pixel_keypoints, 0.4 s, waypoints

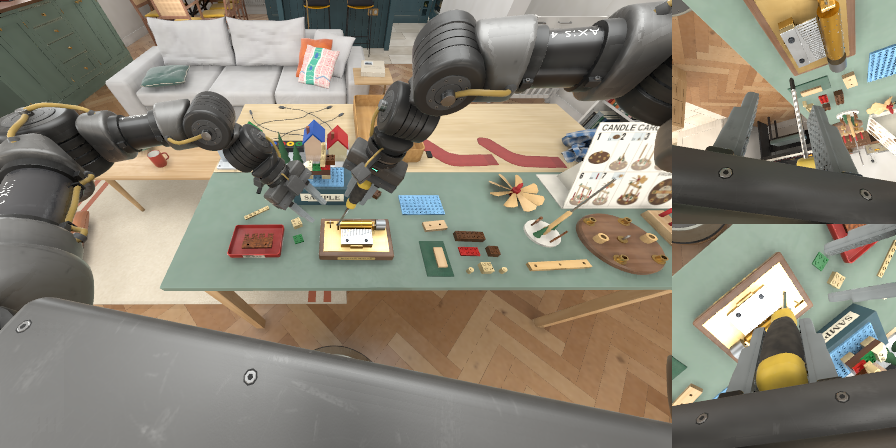R 47 -66 511, -30 49 82, -88 -47 -4, 29. L -53 -38 577, 61 56 56, 53 -82 23, 46. Base. Head 10 54. Camera 668, 0 -58 -81

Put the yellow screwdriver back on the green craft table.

R583395403534448394527440378 L441391337488430367480463322 B500500500 E499500
